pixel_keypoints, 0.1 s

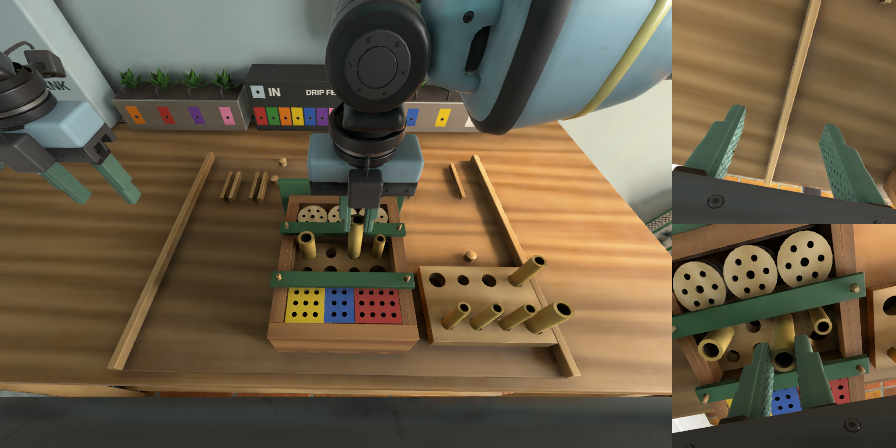R 28 -4 362, 0 60 80, 100 1 -1, 19. L -319 -42 371, 1 60 80, 100 0 -1, 61. Base. Head 0 53. Camera 436, 0 -60 -80

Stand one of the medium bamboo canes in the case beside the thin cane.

R526409557512508542526508543 L188332500 B500500500
